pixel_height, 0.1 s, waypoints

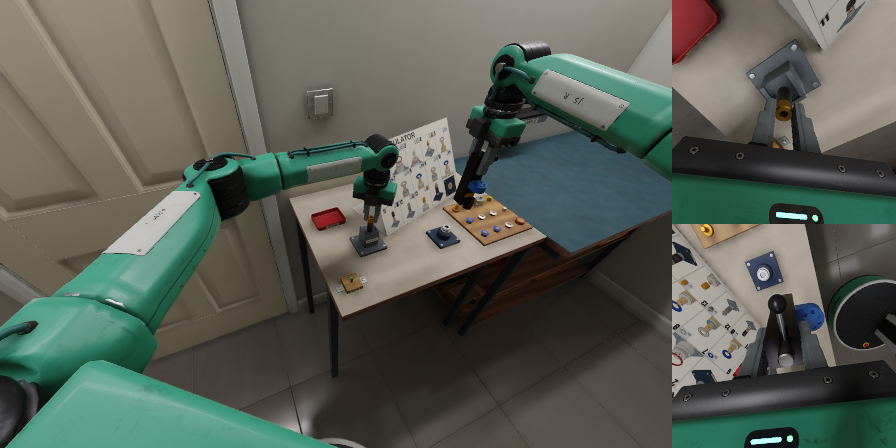R 338 317 545, 0 100 0, 23 0 -97, 32. L 104 506 571, 0 100 0, 93 0 -36, 18. Base. Camera 625, 0 68 73, 100 0 0

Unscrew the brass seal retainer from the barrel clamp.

R476164309500500500489 L370217118501420500482 B500499500
